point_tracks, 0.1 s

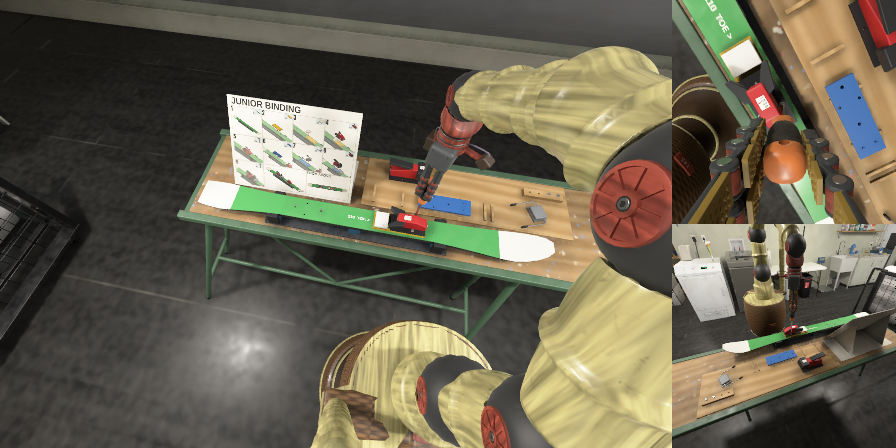R 240 -95 754, 1 45 89, 61 -71 35, 31. Base. Camera 873, 0 -46 -89
0: (442.7, 155.5, 0.647)
1: (422.9, 192.7, 0.745)
2: (432.9, 179.6, 0.763)
base: (0.000, 0.000, 0.000)

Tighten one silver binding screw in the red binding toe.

0: (442.3, 155.7, 0.650)
1: (421.0, 189.1, 0.753)
2: (435.2, 183.9, 0.760)
